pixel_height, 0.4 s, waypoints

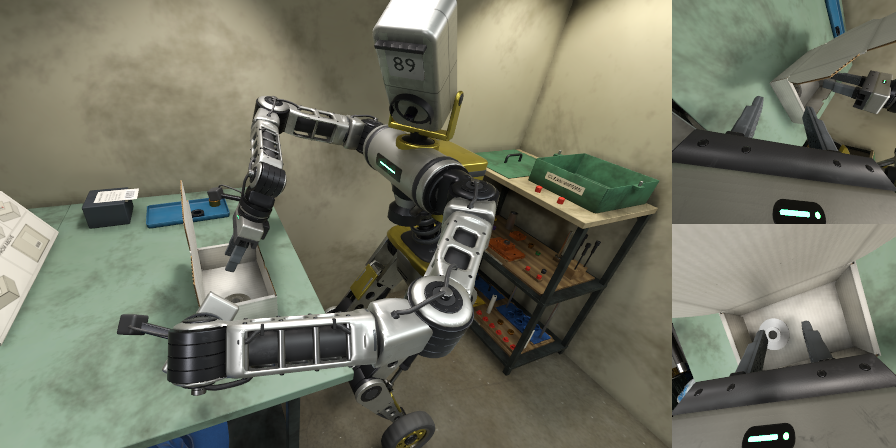R -206 482 612, -41 90 -13, -28 1 96, 48. L -187 451 388, -29 64 71, 41 -59 70, 56. Base. Camera 599, 4 52 85, 100 -7 0

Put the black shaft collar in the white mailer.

R224234117499533498499 L204325148500500500500 B500500500
